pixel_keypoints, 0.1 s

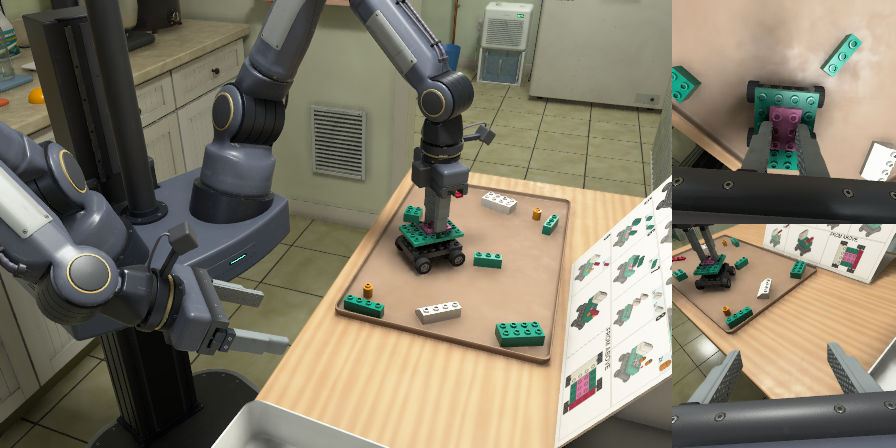R -89 119 741, 80 25 55, 40 46 -79, 87. L 174 -7 1049, 1 86 51, 34 48 -81, 24. Base. Camera 609, -1 -86 -51

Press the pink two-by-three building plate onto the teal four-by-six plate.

R336617500415606500441682500 L603399500606505494590481506
